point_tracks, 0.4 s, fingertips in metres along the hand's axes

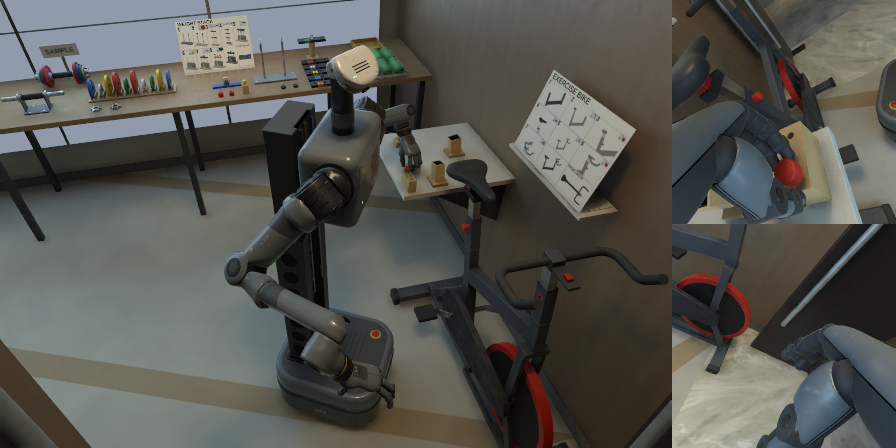R 74 424 1203, 2 74 67, 100 0 -4, 96, tips 17 -13 122, 29 106 123, 6 107 125, -18 107 121. L 307 -247 2053, 2 75 66, -49 -57 66, 30, tips 17 -21 124, 25 -69 125, 6 -67 125, -14 -67 121. Base. Camera 2011, -3 -75 -66
0: (365.1, 364.6, 1.123)
1: (341.3, 390.2, 1.205)
2: (387.2, 390.9, 1.200)
3 thumb: (0.017, -0.013, 0.122)
4 index: (0.029, 0.106, 0.123)
5 middle: (0.006, 0.107, 0.125)
6 ring: (-0.018, 0.107, 0.121)
10: (408.3, 141.8, 1.973)
11: (402.7, 162.9, 2.069)
12: (409.4, 168.6, 2.036)
13 thumb: (0.017, -0.021, 0.124)
14 index: (0.025, -0.069, 0.125)
15 middle: (0.006, -0.067, 0.125)
16 ring: (-0.014, -0.067, 0.121)
base: (0.000, 0.000, 0.000)

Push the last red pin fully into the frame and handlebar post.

10: (408.2, 141.7, 1.974)
11: (403.0, 163.3, 2.067)
12: (408.9, 168.2, 2.039)
13 thumb: (0.017, -0.029, 0.124)
14 index: (0.026, -0.069, 0.125)
15 middle: (0.006, -0.068, 0.125)
16 ring: (-0.014, -0.059, 0.121)
